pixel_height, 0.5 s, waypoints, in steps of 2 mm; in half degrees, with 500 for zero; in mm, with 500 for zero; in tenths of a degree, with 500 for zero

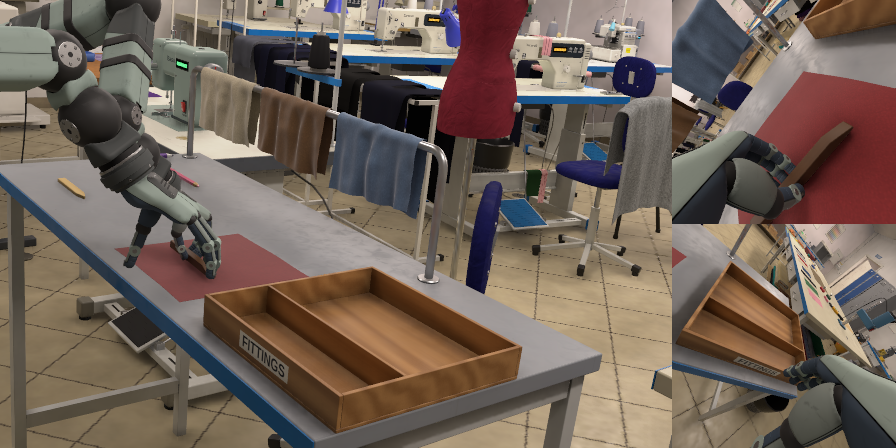R -167 381 1001, 0 100 0, 100 0 5, 81, tips 13 -10 103, 18 89 104, 3 90 105, -11 90 102. L -201 512 1401, -1 100 -1, -83 -1 -56, 10, tips 12 -29 104, 18 -50 105, 3 -51 105, -11 -51 102. Base. Camera 1354, 3 30 95, 100 -9 0

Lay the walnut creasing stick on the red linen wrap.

R170262486500500500500 L191254419500499500490t500489496i500508497m500503499r501502500 B500500500
